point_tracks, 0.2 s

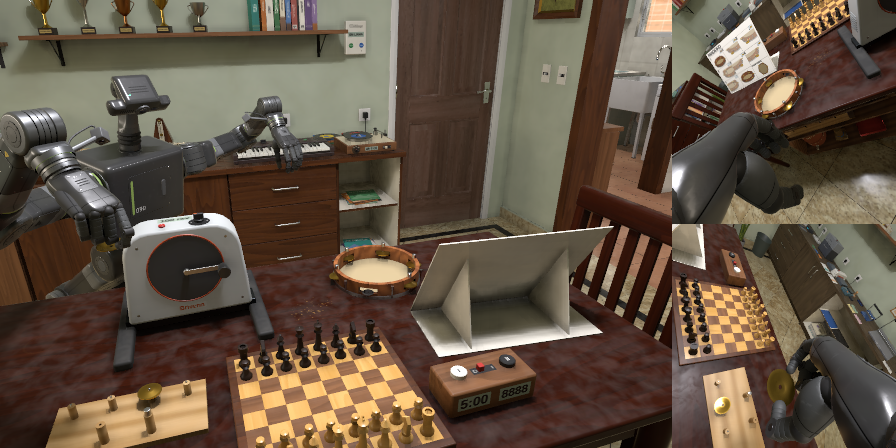R -386 42 795, 2 92 39, 88 17 -45, 23, tips 17 20 107, 17 73 108, 6 44 69, -10 40 61, -21 40 55. L -180 -199 1626, 2 92 38, -58 -30 75, 52, tips 15 -14 124, 21 -80 126, 4 -80 125, -13 -81 122, -28 -83 109. Base. Camera 1450, -2 -92 -38
0: (93.3, 180.0, 0.748)
1: (100.4, 244.9, 0.804)
2: (117.1, 249.9, 0.785)
3: (0.017, 0.020, 0.107)
4: (0.017, 0.073, 0.108)
5: (0.006, 0.044, 0.069)
6: (-0.010, 0.040, 0.061)
7: (-0.021, 0.040, 0.055)
10: (281.1, 131.8, 1.580)
11: (278.3, 164.1, 1.653)
12: (288.6, 168.3, 1.599)
13: (0.015, -0.014, 0.124)
14: (0.021, -0.080, 0.126)
15: (0.004, -0.080, 0.125)
16: (-0.013, -0.081, 0.122)
17: (-0.028, -0.083, 0.109)
base: (0.000, 0.000, 0.000)

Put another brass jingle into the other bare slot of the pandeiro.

0: (92.2, 180.6, 0.747)
1: (100.1, 245.7, 0.803)
2: (115.2, 250.2, 0.785)
3: (0.017, 0.022, 0.106)
4: (0.017, 0.069, 0.107)
6: (-0.010, 0.040, 0.062)
10: (280.7, 131.7, 1.579)
11: (277.9, 164.0, 1.652)
12: (288.2, 168.2, 1.598)
13: (0.015, -0.013, 0.124)
base: (0.001, 0.006, -0.006)
